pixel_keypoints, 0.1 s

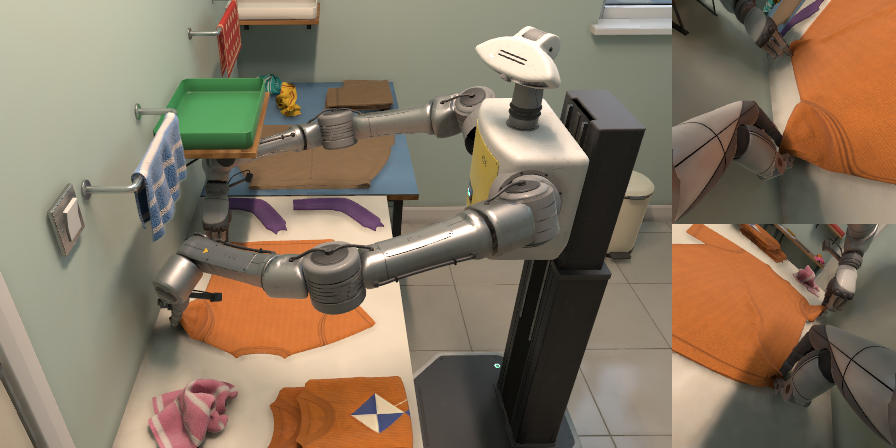R -310 62 1621, 0 82 57, -3 57 -82, 0, tips 17 41 131, 18 60 133, 7 47 76, -11 44 68. L -377 222 1361, -25 83 50, 22 55 -80, 0, tips 18 -43 132, 18 -60 133, 7 -48 68, -11 -46 60. Base. Camera 984, -1 -82 -57

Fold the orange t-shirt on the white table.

R383479503389529503387535503t499505499i501496499m500500497r500500498 L344581500t500492497i501508497m500500500r500501501 B500500500
